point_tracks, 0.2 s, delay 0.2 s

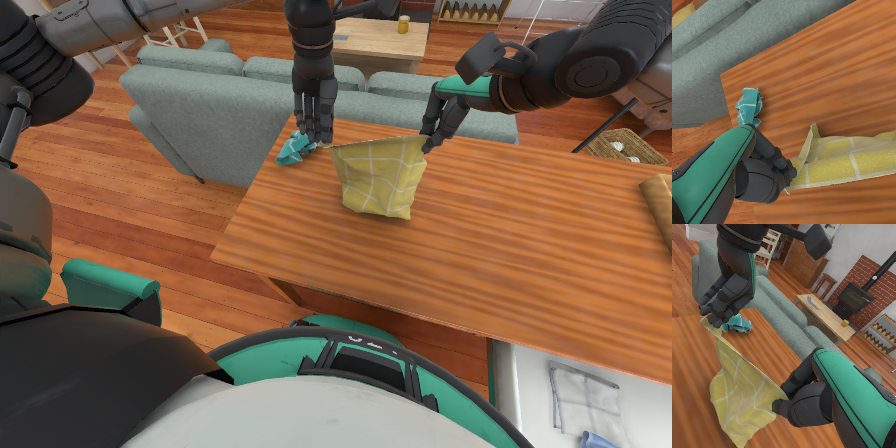R 156 -143 389, -15 47 87, -22 -87 43, 0, tips 15 38 125, 17 51 125, 5 47 126, -13 47 122, -28 49 109. L -20 -170 435, 1 91 42, 6 42 -91, 0, tips 13 -46 122, 22 -47 124, 2 -51 127, -13 -47 122, -28 -49 109. Base. Head 15 54. Camera 1277, -3 -49 -87
0: (471.9, 66.5, 0.285)
1: (427.2, 145.0, 0.385)
2: (422.6, 136.7, 0.394)
3: (0.015, 0.038, 0.125)
4: (0.017, 0.051, 0.125)
5: (0.005, 0.047, 0.126)
6: (-0.013, 0.047, 0.122)
7: (-0.028, 0.049, 0.109)
10: (322.2, 60.6, 0.385)
11: (324.7, 135.8, 0.426)
12: (324.5, 135.2, 0.444)
13: (0.013, -0.046, 0.122)
14: (0.022, -0.047, 0.124)
15: (0.002, -0.051, 0.127)
16: (-0.013, -0.047, 0.122)
17: (-0.028, -0.049, 0.109)
base: (0.000, 0.000, 0.000)
head: (0.263, 0.942)

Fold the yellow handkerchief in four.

0: (493.1, 73.1, 0.290)
1: (443.4, 148.5, 0.391)
2: (438.6, 140.2, 0.399)
3: (0.017, 0.061, 0.117)
4: (0.019, 0.036, 0.120)
5: (0.004, 0.042, 0.123)
10: (338.8, 68.4, 0.393)
11: (340.8, 141.4, 0.436)
12: (340.0, 140.3, 0.454)
13: (0.017, -0.059, 0.117)
14: (0.020, -0.038, 0.120)
15: (0.004, -0.043, 0.122)
